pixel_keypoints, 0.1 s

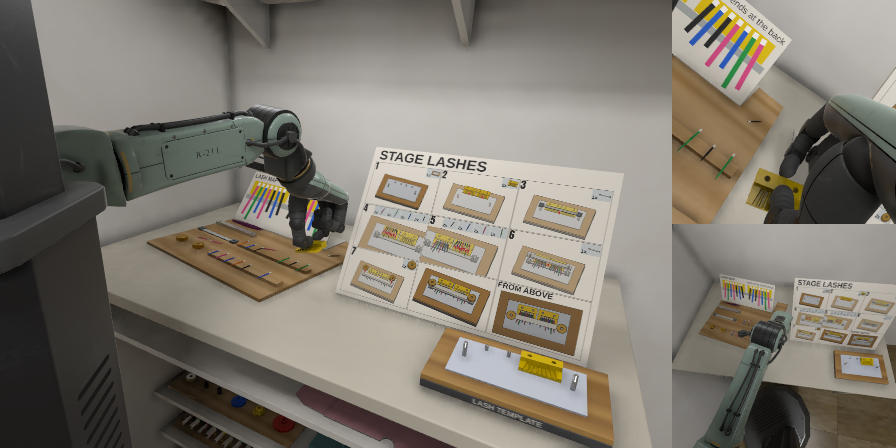R -39 40 803, -1 93 36, 60 -28 75, 3, tips 22 39 128, 25 69 130, 8 54 76, -14 52 67. Base. Camera 384, 3 -95 -32

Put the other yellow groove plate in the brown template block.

R490444442487542446492538442t500507497i501493496m500500500r500500500 B500500500
